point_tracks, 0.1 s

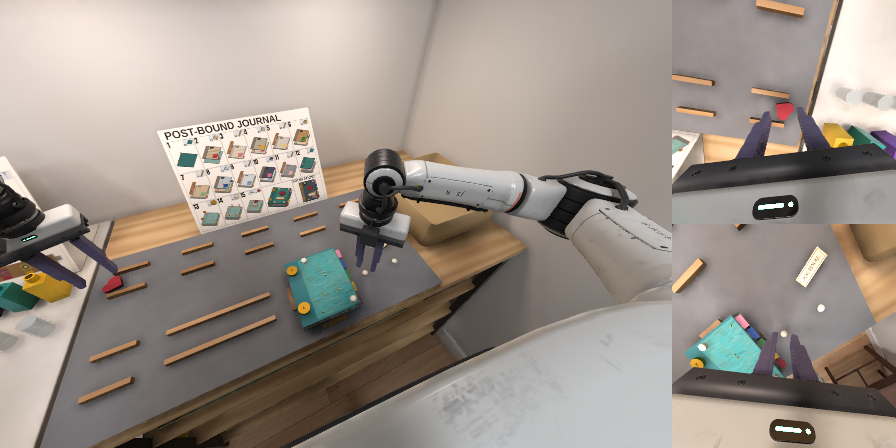R 75 96 548, 0 68 73, 93 26 -24, 24. L -551 115 513, 0 68 73, -75 49 -46, 49. Base. Camera 528, 0 -69 -73
0: (371.8, 229.7, 0.461)
1: (357.2, 259.5, 0.553)
2: (374.6, 265.0, 0.543)
10: (45.4, 240.4, 0.426)
11: (75.7, 282.4, 0.498)
12: (112.6, 264.8, 0.529)
base: (0.000, 0.000, 0.000)

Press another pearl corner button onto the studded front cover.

0: (370.9, 235.8, 0.474)
1: (356.7, 263.9, 0.567)
2: (373.6, 269.4, 0.556)
10: (45.5, 240.4, 0.426)
11: (75.7, 282.3, 0.498)
12: (112.7, 264.8, 0.529)
